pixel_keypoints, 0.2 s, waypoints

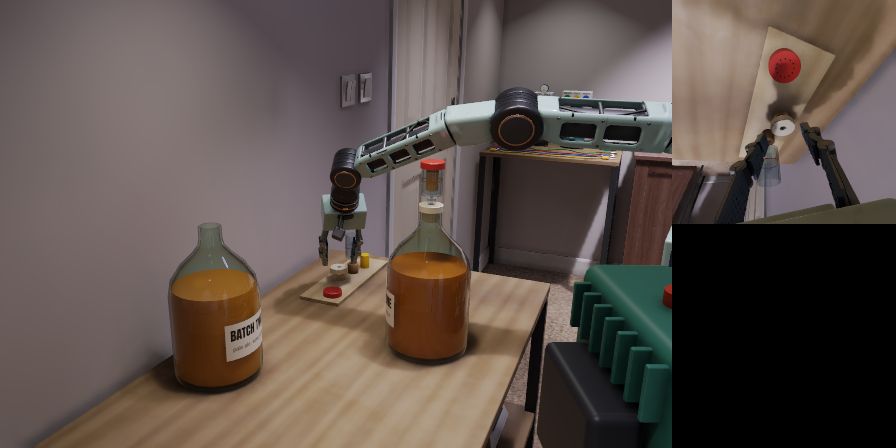R 9 76 1479, -5 68 73, -99 5 -12, 58. Base. Camera 579, -1 -96 -29

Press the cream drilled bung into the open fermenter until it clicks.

R506504507517552507487555507 B500500500
